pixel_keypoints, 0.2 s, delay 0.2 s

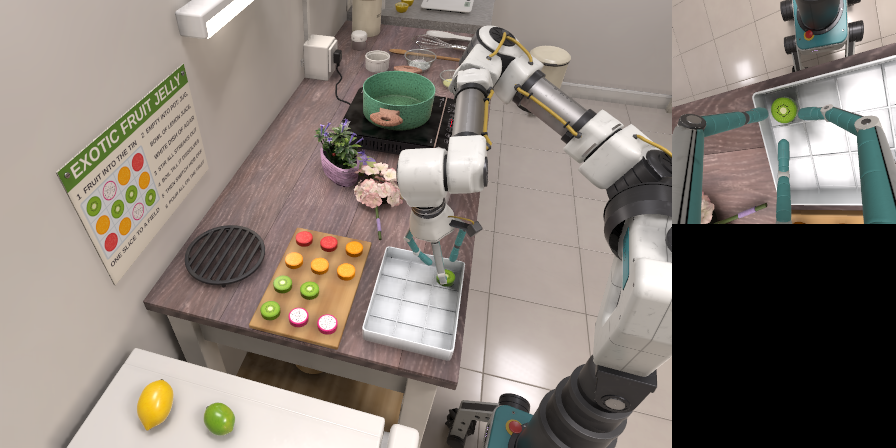R 220 86 994, 28 58 77, -83 54 -11, 42, tips 0 -29 199, 23 13 200, -23 13 200. Base. Camera 808, 0 -72 -69

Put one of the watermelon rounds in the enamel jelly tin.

R552473518570521515541539512t500498500i502502500m497502500
